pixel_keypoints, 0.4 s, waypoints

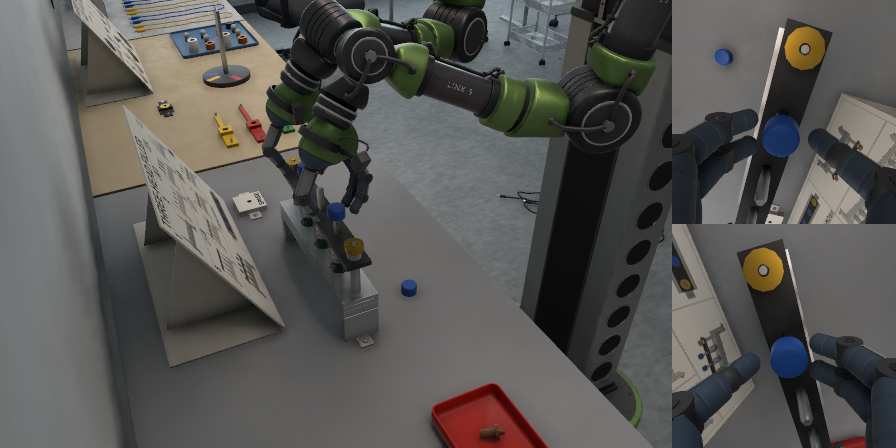R -56 -99 1056, 9 79 61, 97 -20 12, 38, tips 0 -27 145, 12 28 146, -12 27 146. L -2 -24 951, 8 80 59, -84 38 -40, 38, tips 0 28 145, 12 -28 147, -12 -28 146. Base. Camera 1549, -5 -80 -59

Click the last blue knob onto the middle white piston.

R456301490447403491484393491t500499500i500501500m500501501 L491353486480471486514448488t500501501i500500500m500499500 B500500500
